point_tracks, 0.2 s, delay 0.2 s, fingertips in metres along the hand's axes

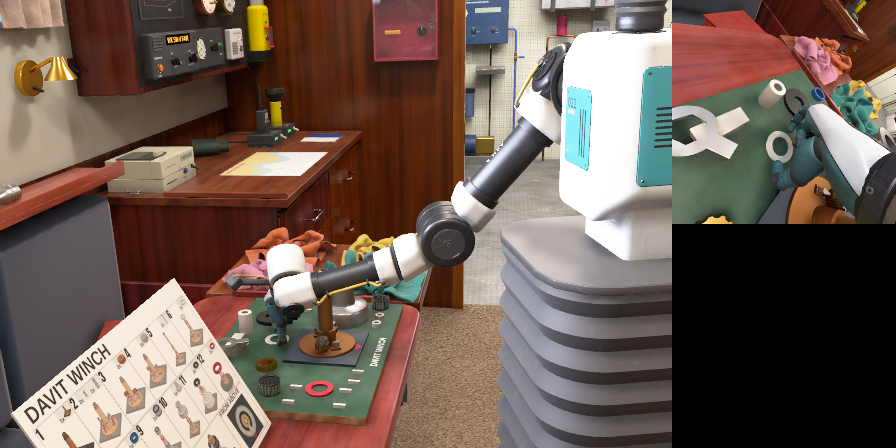R -122 241 1515, 4 96 28, -21 -27 94, 31, tips 15 15 112, 16 78 111, 6 44 74, -10 40 66, -21 39 59. Base. Camera 677, -4 -96 -28
0: (273.3, 284.1, 1.481)
1: (278.8, 342.3, 1.491)
2: (275.5, 332.1, 1.539)
3 thumb: (0.015, 0.015, 0.112)
4 index: (0.016, 0.078, 0.111)
5 middle: (0.006, 0.044, 0.074)
6 ring: (-0.010, 0.040, 0.066)
7 little: (-0.021, 0.039, 0.059)
base: (0.000, 0.000, 0.000)

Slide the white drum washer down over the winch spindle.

0: (273.5, 288.5, 1.484)
1: (279.3, 346.8, 1.492)
2: (275.9, 336.0, 1.543)
3 thumb: (0.015, 0.013, 0.110)
4 index: (0.016, 0.081, 0.111)
5 middle: (0.006, 0.043, 0.074)
7 little: (-0.021, 0.039, 0.060)
